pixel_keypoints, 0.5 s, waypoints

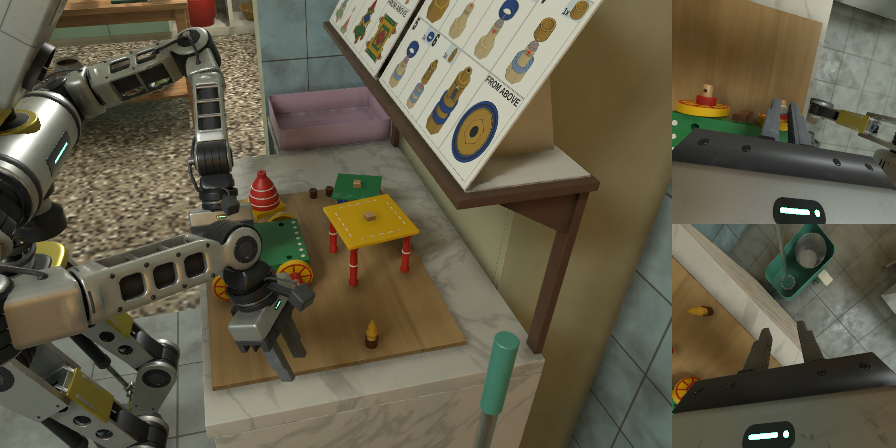R -65 200 811, 33 83 45, -32 55 -77, 36. L -198 87 1036, 10 98 19, -98 13 -17, 12. Base. Camera 775, -1 -82 -58

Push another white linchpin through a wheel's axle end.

R423609500 L384482506388577506399574504 B500500500
